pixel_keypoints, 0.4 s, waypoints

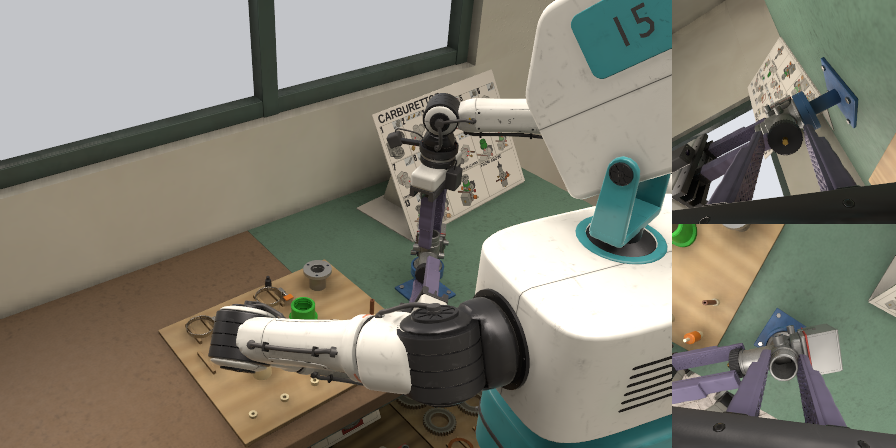R 183 24 1365, -1 83 55, 50 -47 72, 34. L 171 97 1326, 18 -54 82, -34 75 57, 51. Base. Camera 914, 1 -83 -55

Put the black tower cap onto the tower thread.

R598436500590520508595513490 L583636501585594499592555502 B500500500
